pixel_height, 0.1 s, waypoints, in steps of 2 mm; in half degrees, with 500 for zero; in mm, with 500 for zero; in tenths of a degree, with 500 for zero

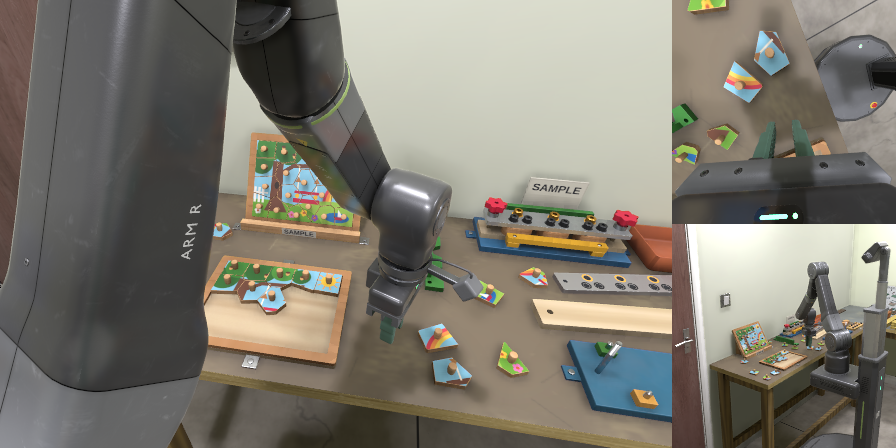R 95 470 366, -1 100 0, -51 0 -86, 23. Base. Camera 1331, 1 60 80, 100 -2 0

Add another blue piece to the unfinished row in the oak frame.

R425337431500514499500 B500500500
